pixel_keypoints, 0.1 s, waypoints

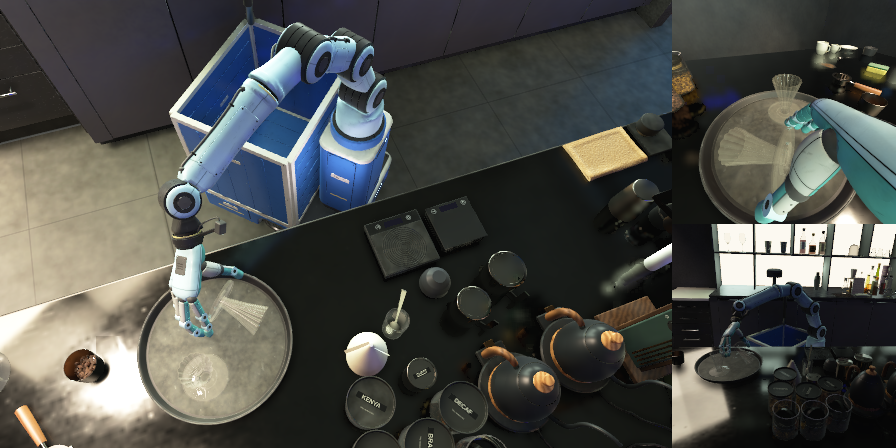R -261 181 1085, 43 57 70, -40 81 -42, 114, tips 18 -20 143, 25 127 147, 4 132 145, -15 132 141, -33 129 118. Camera 1120, 4 -44 -90

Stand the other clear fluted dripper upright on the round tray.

R368586478404581495376659494t500499500i500504497m500500501r500500500l500501500
